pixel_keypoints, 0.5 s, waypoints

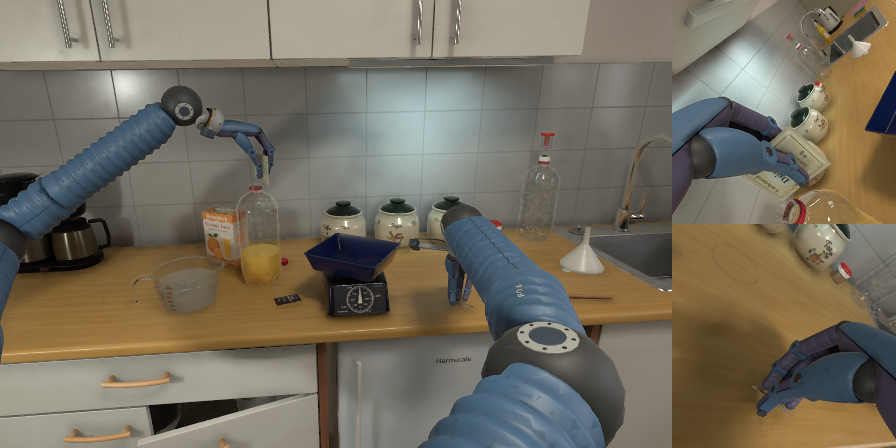R 283 174 989, 1 95 31, 39 -29 87, 7, tips 15 29 145, 24 51 142, 6 51 142, -11 48 138. L -187 -132 1029, 31 82 49, -78 51 -36, 3, tips 15 -34 144, 22 -52 141, 6 -52 142, -10 -54 137. Camera 1412, -2 -95 -31

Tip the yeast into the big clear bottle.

R622485444616566435619554458t500487500i499514500m500514500r500518500 L397352541420417508425413507t501484498i499508496m500504498r500500500
